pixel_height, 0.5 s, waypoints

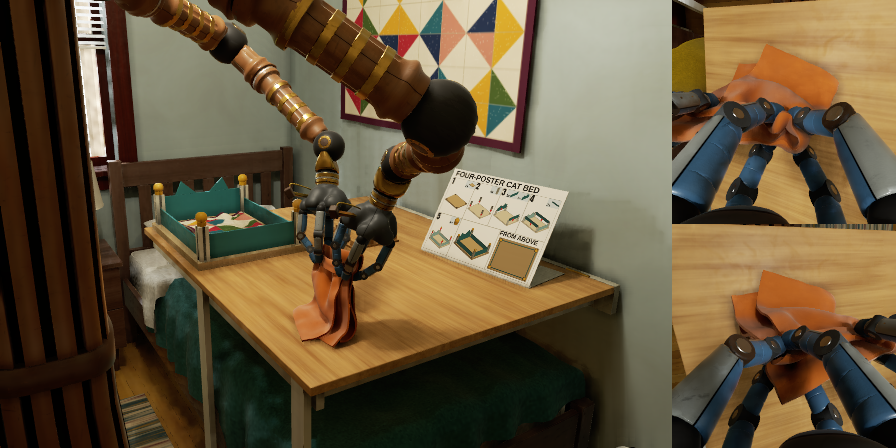R 36 490 1249, -37 92 10, 26 1 96, 8, tips 0 -9 179, 13 -5 179, 0 18 179, -16 5 177. L -25 489 1348, -4 90 -43, -98 4 17, 12, tips 0 18 179, 17 6 179, 2 -14 178, -14 -3 176. Base. Camera 645, 0 29 96, 100 -2 0

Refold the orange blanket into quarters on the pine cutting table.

R388288087495500507492t500525482i464505473m499464475r535494476 L360272088497501507488t500474483i464494474m499534476r529503480 B500500500
